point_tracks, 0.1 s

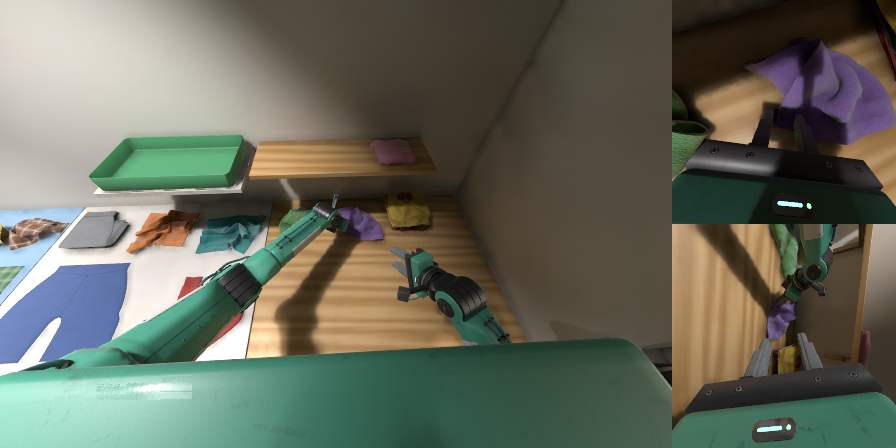R 172 97 642, -39 -27 88, -24 -90 -38, 41. L 23 6 975, 29 19 94, 86 37 -34, 31. Base. Head -3 52. Camera 792, 0 -62 -79
0: (426.6, 276.8, 0.537)
1: (396.5, 265.5, 0.654)
2: (393.6, 247.8, 0.631)
10: (331.8, 218.8, 0.863)
11: (345.4, 226.6, 0.967)
12: (335.2, 222.3, 0.984)
base: (0.000, 0.000, 0.000)
head: (-0.051, 0.900)

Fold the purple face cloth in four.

0: (426.6, 276.7, 0.537)
1: (396.6, 265.5, 0.654)
2: (393.7, 247.8, 0.631)
10: (332.1, 219.0, 0.865)
11: (345.6, 226.8, 0.969)
12: (335.4, 222.4, 0.986)
